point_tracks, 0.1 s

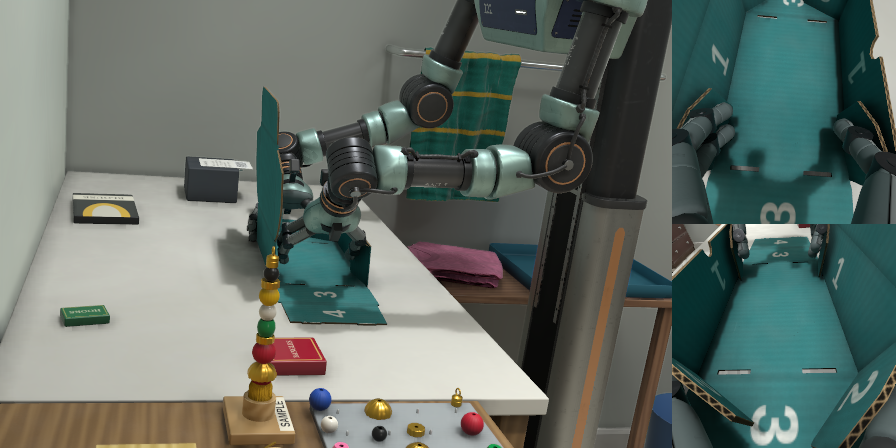R -76 21 1588, 14 71 -69, -97 -5 -24, 126, tips 0 -96 130, 12 87 137, -12 81 141. L -31 48 1412, -23 55 81, 97 4 25, 97, tips 0 58 145, 12 -56 147, -12 -57 146. Base. Camera 1270, 11 -96 -27
0: (288.8, 190.4, 1.670)
1: (332.5, 235.8, 1.605)
2: (256.7, 232.1, 1.570)
3: (0.000, -0.096, 0.130)
4: (0.012, 0.087, 0.137)
5: (-0.012, 0.081, 0.141)
10: (332.9, 211.4, 1.315)
11: (350.2, 252.3, 1.426)
12: (282.5, 250.2, 1.397)
13: (0.000, 0.058, 0.145)
14: (0.012, -0.056, 0.147)
15: (-0.012, -0.057, 0.146)
base: (0.000, 0.000, 0.000)

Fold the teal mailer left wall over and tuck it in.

0: (289.1, 190.9, 1.670)
1: (332.6, 236.5, 1.605)
2: (256.8, 232.5, 1.569)
3: (0.000, -0.090, 0.135)
4: (0.012, 0.084, 0.139)
5: (-0.012, 0.076, 0.143)
10: (336.1, 215.7, 1.295)
11: (347.2, 256.7, 1.404)
12: (291.4, 255.1, 1.380)
13: (0.000, 0.047, 0.145)
14: (0.012, -0.044, 0.145)
15: (-0.012, -0.044, 0.145)
